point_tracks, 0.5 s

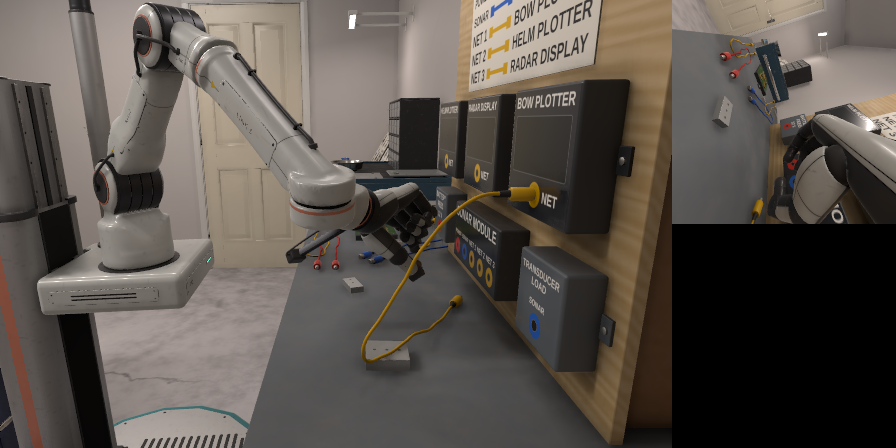R 154 66 777, 68 65 35, 10 -55 83, 14, tips 25 41 155, 25 92 156, 9 61 105, -14 57 94, -31 55 84. Base. Camera 1175, -1 -97 -23
0: (377.4, 216.2, 0.735)
1: (420.8, 265.4, 0.763)
2: (419.6, 253.6, 0.791)
3: (0.025, 0.041, 0.155)
4: (0.025, 0.092, 0.156)
5: (0.009, 0.061, 0.105)
6: (-0.014, 0.057, 0.094)
7: (-0.031, 0.055, 0.084)
base: (0.000, 0.000, 0.000)

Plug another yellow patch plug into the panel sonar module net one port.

0: (391.4, 219.3, 0.713)
1: (429.6, 272.2, 0.748)
2: (420.5, 264.3, 0.779)
5: (0.008, 0.062, 0.105)
7: (-0.030, 0.056, 0.084)
